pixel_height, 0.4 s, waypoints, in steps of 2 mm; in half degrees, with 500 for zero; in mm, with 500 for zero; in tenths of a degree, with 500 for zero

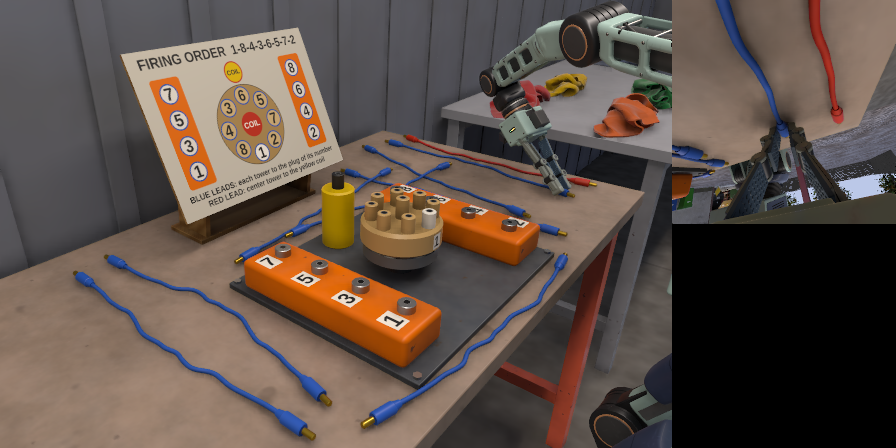R 498 487 1168, 43 72 -55, 79 0 61, 16. Base. Camera 1311, 0 45 89, 100 0 0

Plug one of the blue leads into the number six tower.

R556149466534522513484 B500500500
